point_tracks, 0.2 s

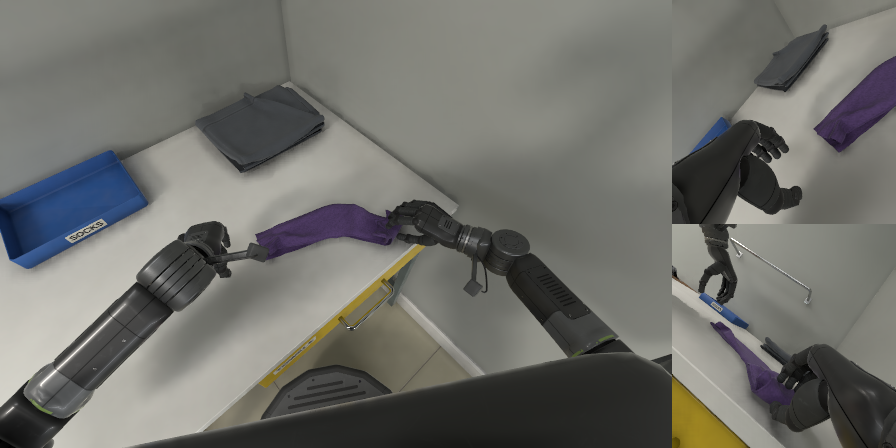R 139 15 715, -62 10 78, -61 -69 -39, 26, tips 15 27 124, 21 68 125, 4 67 125, -13 66 122, -28 70 110. L -222 67 625, -3 48 88, 26 85 -46, 48, tips 15 -15 125, 21 -79 125, 4 -78 125, -13 -79 121, -27 -81 109. Base. Head -10 56. Camera 1433, 0 -55 -83
0: (442.2, 224.4, 0.621)
1: (401.1, 236.2, 0.724)
2: (390.4, 222.6, 0.706)
3: (0.015, 0.027, 0.124)
4: (0.021, 0.068, 0.125)
5: (0.004, 0.067, 0.125)
6: (-0.013, 0.066, 0.122)
7: (-0.028, 0.070, 0.110)
10: (203.4, 229.0, 0.519)
11: (225.8, 272.4, 0.609)
12: (222.4, 241.7, 0.640)
13: (0.015, -0.015, 0.125)
14: (0.021, -0.079, 0.125)
15: (0.004, -0.078, 0.125)
16: (-0.013, -0.079, 0.121)
17: (-0.027, -0.081, 0.109)
base: (0.000, 0.000, 0.000)
head: (-0.173, 0.978)

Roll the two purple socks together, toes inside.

0: (441.3, 224.4, 0.623)
1: (399.6, 235.1, 0.724)
2: (390.6, 223.7, 0.709)
3: (0.015, 0.031, 0.124)
4: (0.021, 0.065, 0.125)
5: (0.004, 0.062, 0.125)
6: (-0.013, 0.060, 0.122)
7: (-0.028, 0.063, 0.110)
10: (203.2, 228.9, 0.519)
11: (225.7, 272.3, 0.609)
12: (222.3, 241.7, 0.640)
14: (0.021, -0.078, 0.125)
15: (0.004, -0.077, 0.125)
